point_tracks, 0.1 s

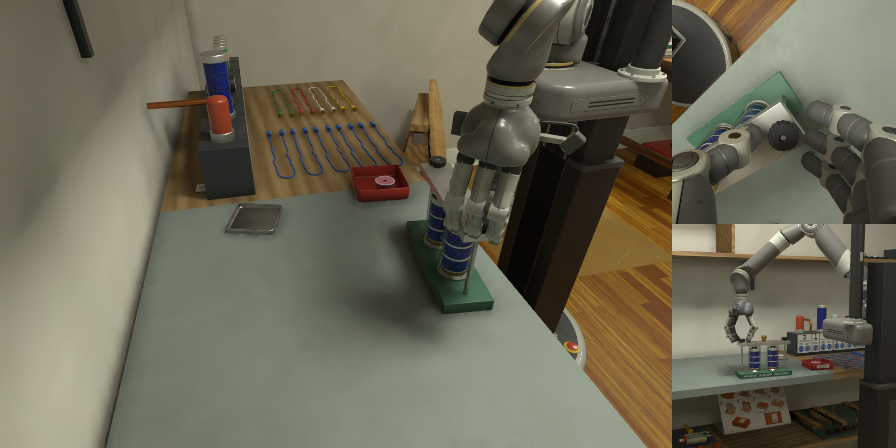R 224 -14 656, 1 83 56, -52 48 -71, 42, tips 0 -34 176, 30 32 178, 0 32 178, -30 31 178. Base. Camera 548, -1 -83 -56
0: (496.7, 140.8, 0.589)
1: (486.3, 204.8, 0.678)
2: (475.1, 223.8, 0.634)
3: (0.000, -0.034, 0.176)
4: (0.030, 0.032, 0.178)
5: (0.000, 0.032, 0.178)
6: (-0.030, 0.031, 0.178)
base: (0.000, 0.000, 0.000)

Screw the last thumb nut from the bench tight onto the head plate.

0: (496.0, 140.2, 0.589)
1: (476.4, 203.1, 0.681)
2: (484.6, 224.9, 0.630)
4: (0.030, 0.031, 0.178)
5: (0.000, 0.032, 0.177)
